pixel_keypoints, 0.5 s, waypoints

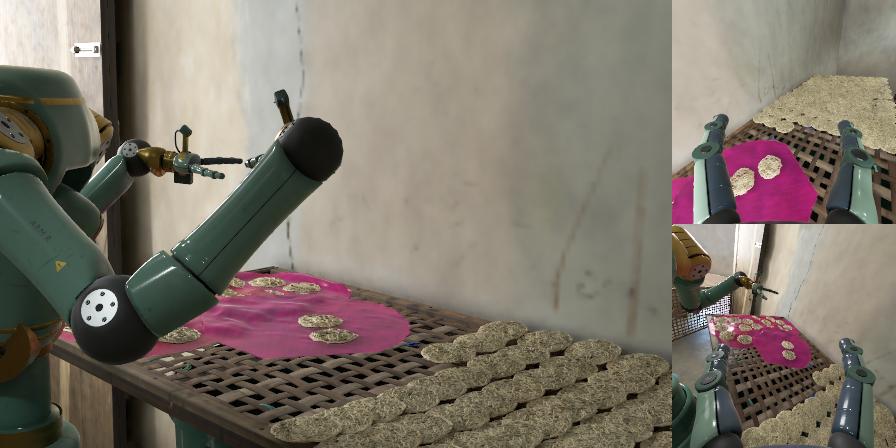R -57 -91 1008, -18 -10 98, 92 -37 13, 83, tips 0 -50 96, 0 49 97. L -186 -97 1451, 98 12 -17, -20 33 -92, 83, tips 0 50 96, 0 -49 97. Camera 1240, 2 -99 -17

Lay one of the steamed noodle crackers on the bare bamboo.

R467375499413397499492352499 L328397499383419499402396499
